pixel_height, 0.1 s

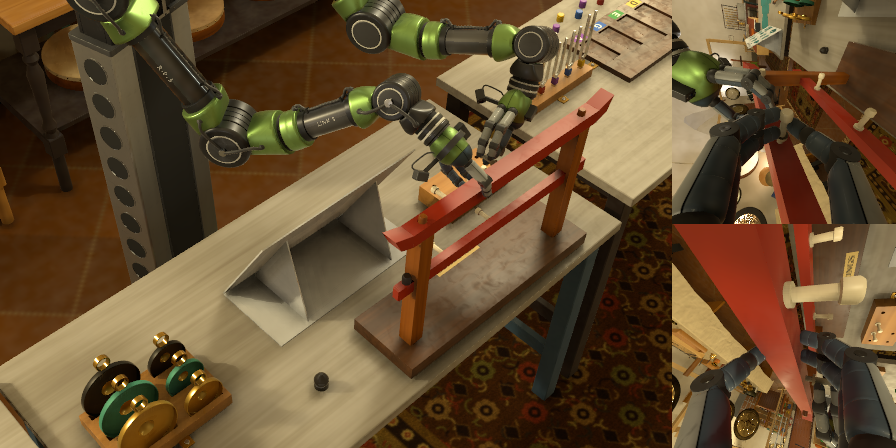R 273 1220 1259, 54 84 -1, -51 34 79, 31, tips 0 -24 145, 12 24 146, -12 24 146. L 304 1224 1353, -49 34 -80, 22 94 26, 5, tips 0 11 145, 12 -11 147, -12 -10 146. Base. Camera 1587, 1 72 69, 100 -1 0

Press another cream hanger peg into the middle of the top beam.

R476186367500501500485t500520493i500485495m500485496 L488154363500500500495t500491496i500511496m500507497 B500500500
